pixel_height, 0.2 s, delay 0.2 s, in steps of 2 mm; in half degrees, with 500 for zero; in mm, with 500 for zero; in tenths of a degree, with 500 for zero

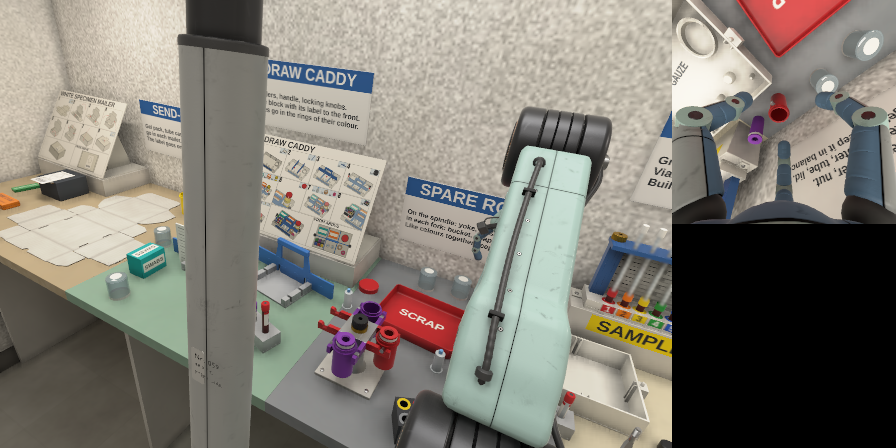R 431 454 766, 1 100 8, 14 -8 99, 80, tips 0 -48 147, 41 24 147, -42 24 147. Base. Camera 1474, 4 44 90, 100 -8 0

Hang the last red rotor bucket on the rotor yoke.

R504277481495501505501t500500500i500500500m500500500 B500500500
